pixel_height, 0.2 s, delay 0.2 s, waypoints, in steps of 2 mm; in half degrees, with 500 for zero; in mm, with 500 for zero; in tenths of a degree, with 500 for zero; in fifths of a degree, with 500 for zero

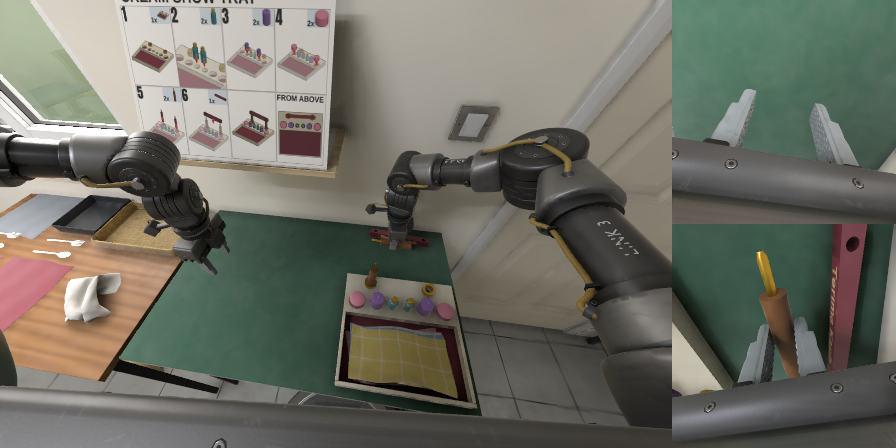R 190 603 447, 6 100 0, 15 0 99, 21. L -302 493 312, 0 100 0, 15 0 99, 55. Base. Head 3 49. Camera 1444, 0 75 66, 100 0 0

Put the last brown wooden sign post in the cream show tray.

R397240433503500520494 L217259476 B500500500
